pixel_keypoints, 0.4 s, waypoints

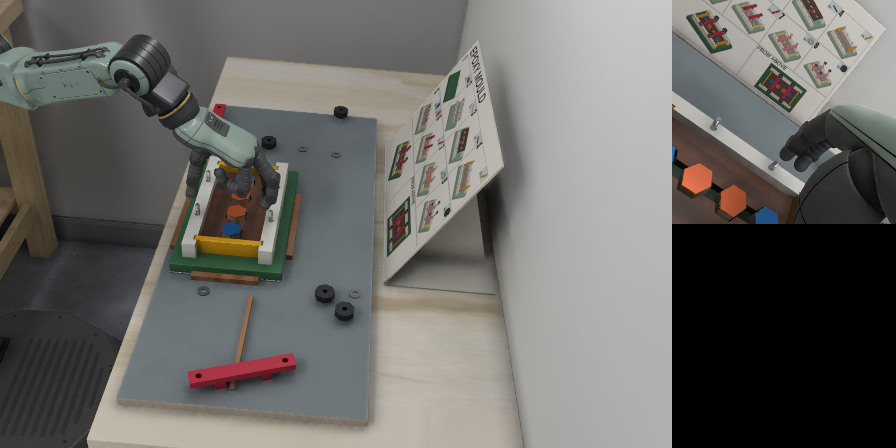R -175 -52 1248, -7 77 63, 99 10 -2, 105, tips 20 -8 148, 31 116 150, 8 116 150, -13 48 79. Base. Camera 892, 7 -77 -64

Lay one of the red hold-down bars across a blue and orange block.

R388318555363403551415412552t500518500i500482500m500483500r500500500 B500500500
